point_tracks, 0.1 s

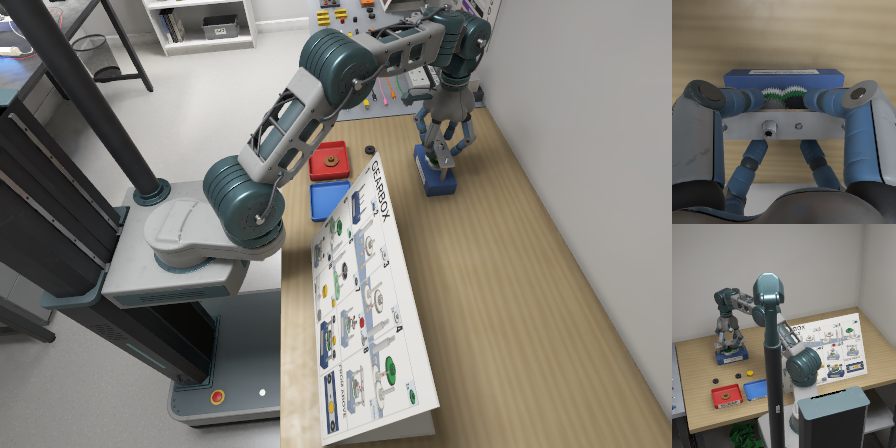R 257 -200 880, 5 60 80, 65 -63 43, 61, tips 0 -40 157, 40 0 157, 0 40 157, -40 0 157. Base. Camera 1553, -5 -60 -80
0: (448.7, 99.3, 0.784)
1: (430.4, 150.8, 0.862)
2: (447.3, 133.5, 0.897)
3: (0.000, -0.040, 0.157)
4: (0.040, 0.000, 0.157)
5: (0.000, 0.040, 0.157)
6: (-0.040, 0.000, 0.157)
base: (0.000, 0.000, 0.000)

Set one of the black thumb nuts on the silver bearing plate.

0: (448.7, 99.3, 0.784)
1: (430.0, 151.1, 0.862)
2: (447.6, 133.1, 0.898)
3: (0.000, -0.042, 0.157)
4: (0.042, 0.000, 0.157)
5: (0.000, 0.042, 0.157)
6: (-0.042, 0.000, 0.157)
